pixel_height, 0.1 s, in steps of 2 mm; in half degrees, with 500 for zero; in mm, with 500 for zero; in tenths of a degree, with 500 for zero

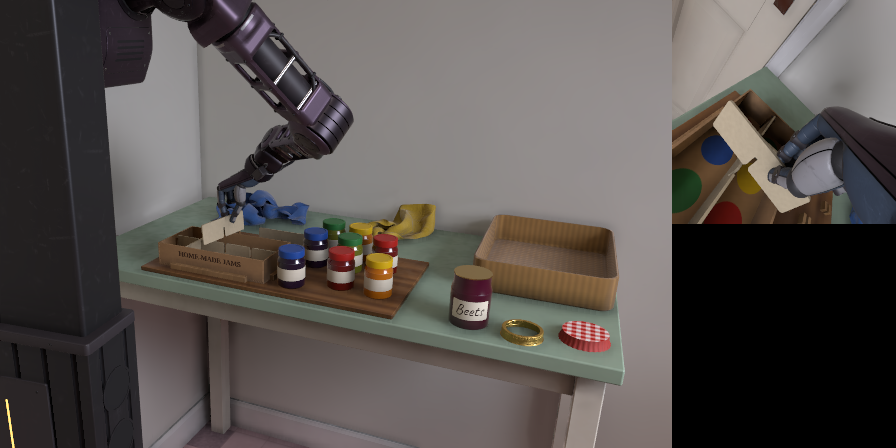R -215 405 1295, -7 100 3, -95 -8 31, 0, tips 13 35 104, 16 46 105, 4 43 104, -8 32 50, -17 32 46. Base. Camera 1315, 1 30 95, 100 -3 0

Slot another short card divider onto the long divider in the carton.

R230218453500490502500t503526486i501485494m500488493r500500499l501500500 B500500500
